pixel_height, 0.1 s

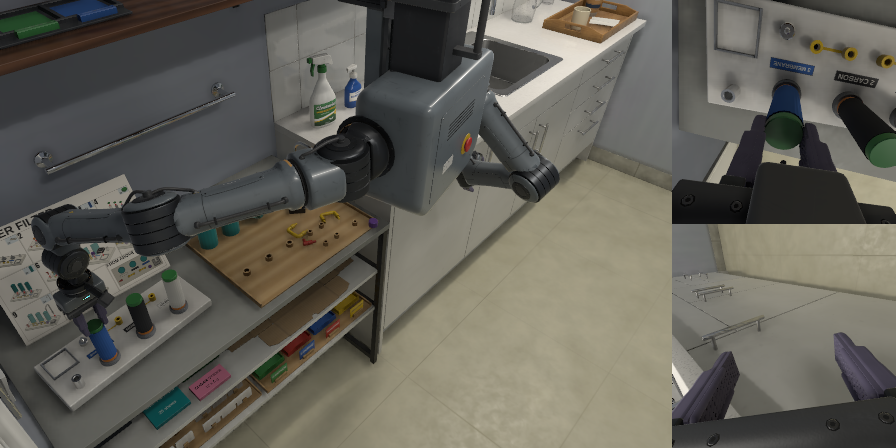R 483 1053 1494, 42 70 58, -37 71 -60, 94. L -564 955 765, -3 100 -1, 63 3 78, 36. Base. Camera 1118, 0 65 76, 100 0 0

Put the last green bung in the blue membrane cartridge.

R474174066500500500500 L096326151500500500464 B500500500
